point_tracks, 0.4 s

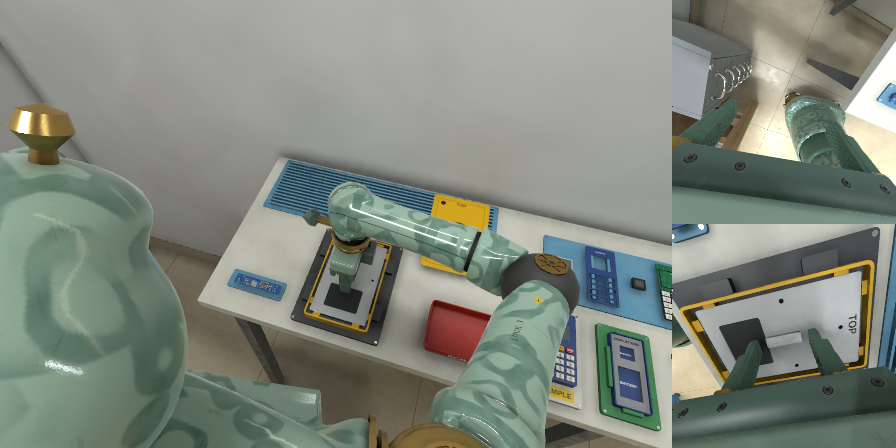R 30 100 806, 2 60 80, 31 -77 56, 58. L -431 50 735, 1 59 81, 99 11 -9, 110. Base. Camera 751, -1 -58 -81
0: (350.4, 239.1, 0.709)
1: (343.7, 288.6, 0.784)
2: (354.9, 256.5, 0.828)
10: (67.6, 210.3, 0.638)
11: (136.8, 253.6, 0.729)
12: (71.5, 245.8, 0.741)
base: (0.000, 0.000, 0.000)

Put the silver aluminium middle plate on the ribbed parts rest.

0: (350.0, 240.9, 0.715)
1: (343.3, 289.8, 0.789)
2: (354.5, 257.9, 0.833)
10: (67.7, 210.3, 0.638)
11: (136.9, 253.6, 0.729)
12: (71.6, 245.8, 0.741)
